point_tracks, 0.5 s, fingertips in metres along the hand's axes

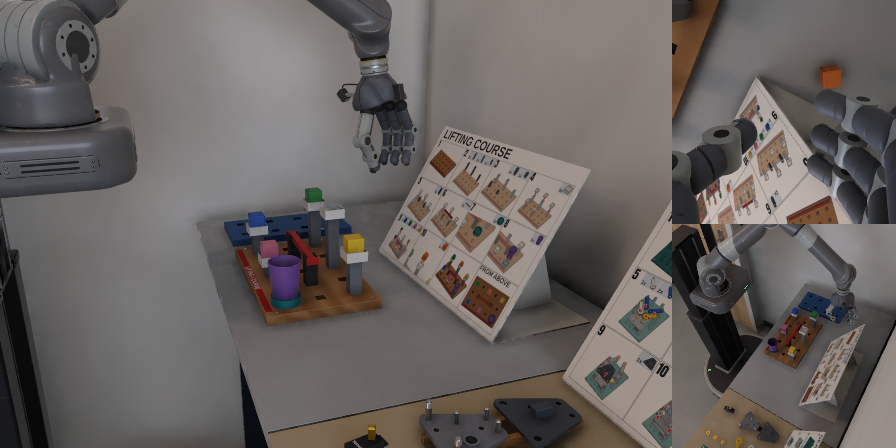R 103 -140 1284, 13 95 28, 68 -29 68, 44, tips 0 -35 176, 30 32 178, 0 33 178, -30 33 178. Base. Camera 1282, -1 -95 -32
0: (377.0, 99.9, 1.251)
1: (373.9, 160.2, 1.263)
2: (392.6, 153.7, 1.306)
3 thumb: (0.000, -0.035, 0.176)
4 index: (0.030, 0.032, 0.178)
5 middle: (0.000, 0.033, 0.178)
6 ring: (-0.030, 0.033, 0.178)
base: (0.000, 0.000, 0.000)

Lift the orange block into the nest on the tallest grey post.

0: (402.5, 136.0, 1.326)
1: (401.7, 192.6, 1.337)
2: (414.9, 184.6, 1.386)
6 ring: (-0.030, 0.032, 0.179)
